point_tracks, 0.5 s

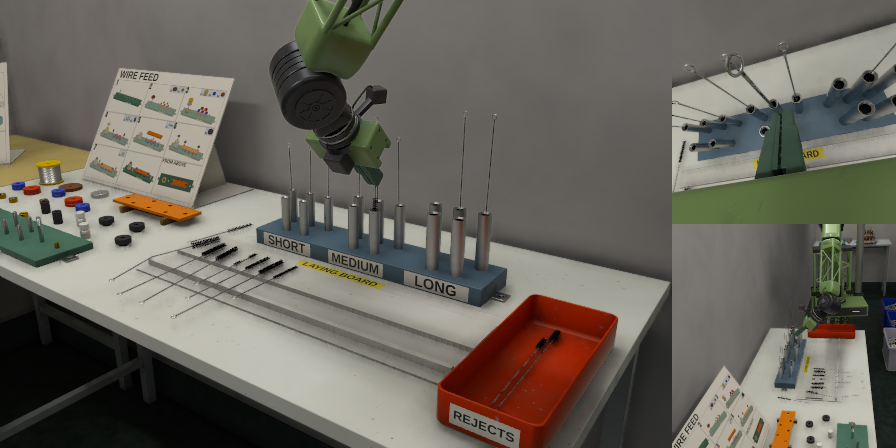R 66 -68 1011, 43 47 77, 80 20 -57, 0. Base. Camera 1206, -1 -94 -33
0: (345.0, 137.4, 0.919)
1: (370.9, 179.7, 1.017)
2: (381.5, 181.7, 1.005)
base: (0.000, 0.000, 0.000)

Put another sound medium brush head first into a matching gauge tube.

0: (344.9, 160.9, 0.931)
1: (366.8, 199.6, 1.033)
2: (385.2, 203.4, 1.013)
